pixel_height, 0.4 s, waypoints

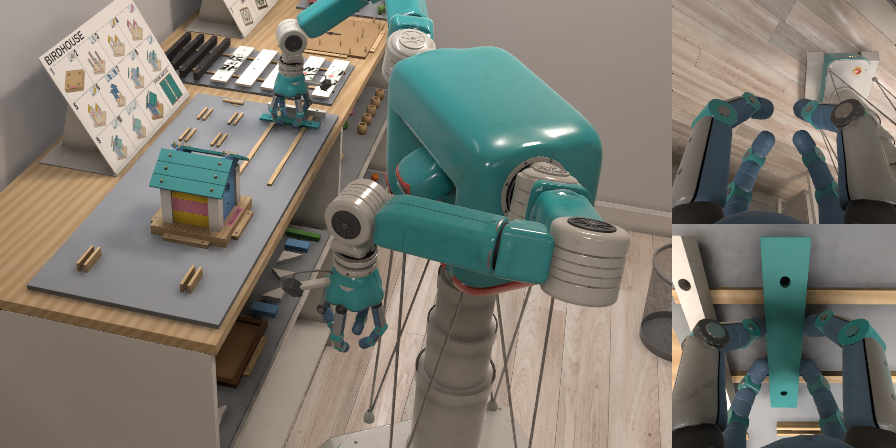R -74 1055 1977, -1 100 0, -86 0 -50, 39, tips 0 -26 124, 27 0 123, 0 27 124, -26 0 124. L 52 867 977, 0 100 0, -89 0 46, 26, tips 0 19 123, 20 0 123, 0 -20 123, -20 0 124. Base. Camera 1083, 2 57 82, 100 -4 0

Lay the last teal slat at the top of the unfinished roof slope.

R289113042500500500482t500512495i484500494m500484493r515500494 L350335216500500500501i500500500m500499501r500500500 B500500500
